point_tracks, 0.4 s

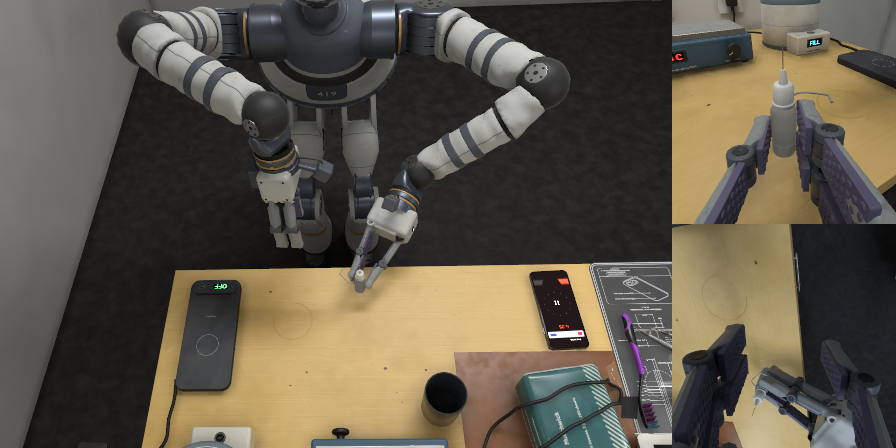R -75 0 946, 11 67 73, 14 -74 66, 60. L 51 95 1000, -47 85 -24, -87 -39 31, 19. Camera 936, -4 -55 -83
0: (279.0, 171.9, 0.858)
1: (287.4, 240.3, 0.920)
2: (296.1, 206.2, 0.973)
10: (391.5, 219.5, 1.029)
11: (353.2, 270.3, 1.006)
12: (371.9, 279.3, 0.994)

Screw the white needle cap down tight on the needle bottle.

0: (272.8, 170.1, 0.859)
1: (282.2, 238.2, 0.922)
2: (290.0, 204.0, 0.974)
10: (430.4, 247.7, 0.993)
11: (391.9, 301.0, 0.970)
12: (409.1, 309.7, 0.959)
